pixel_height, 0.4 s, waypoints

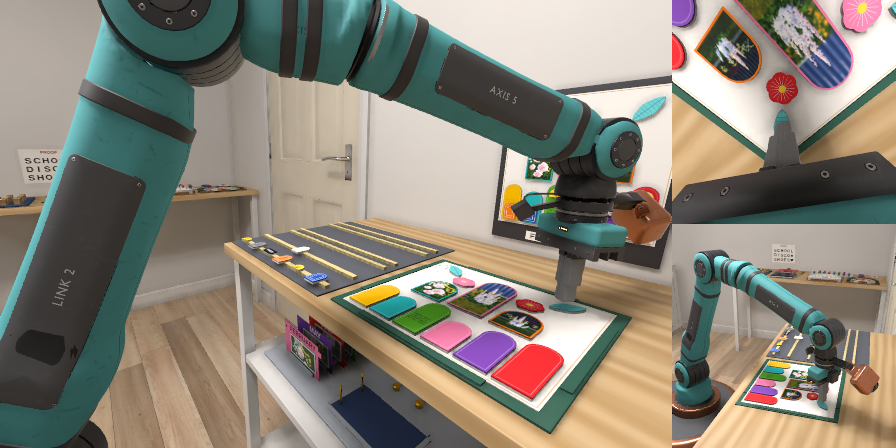R 370 219 464, 0 100 0, -10 0 99, 0. Base. Camera 249, 0 23 97, 100 -1 0

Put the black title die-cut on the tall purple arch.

R462265048500483500552 B500500500
